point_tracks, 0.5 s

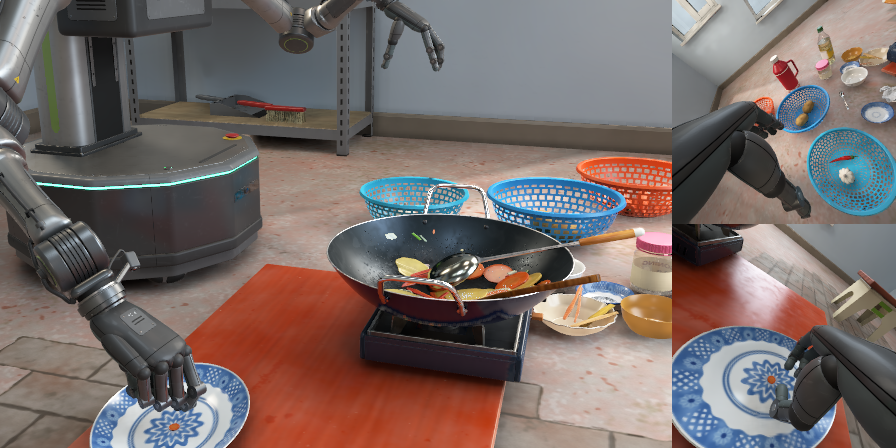R -239 257 1054, 2 94 35, 90 14 -42, 14, tips 21 33 128, 20 79 130, 7 51 89, -12 48 78, -25 47 71. L 196 -419 1984, 0 95 32, -96 -10 28, 114, tips 18 13 147, 25 -124 148, 5 -125 149, -15 -125 145, -33 -123 122. Camera 652, 0 -95 -32
0: (154.8, 330.8, 1.012)
1: (153.9, 404.2, 1.061)
2: (173.4, 410.0, 1.047)
3: (0.021, 0.033, 0.128)
4: (0.020, 0.079, 0.130)
5: (0.007, 0.051, 0.089)
6: (-0.012, 0.048, 0.078)
7: (-0.025, 0.047, 0.071)
10: (411.3, 16.0, 1.945)
11: (384.9, 62.4, 2.002)
12: (435.1, 64.2, 1.965)
13: (0.018, 0.013, 0.147)
14: (0.025, -0.124, 0.148)
15: (0.005, -0.125, 0.149)
16: (-0.015, -0.125, 0.145)
17: (-0.033, -0.123, 0.122)

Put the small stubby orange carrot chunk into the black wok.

0: (159.6, 338.3, 1.017)
1: (158.5, 411.1, 1.066)
2: (178.0, 416.9, 1.052)
3: (0.020, 0.033, 0.128)
10: (411.3, 16.0, 1.946)
11: (384.9, 62.4, 2.002)
12: (435.1, 64.2, 1.965)
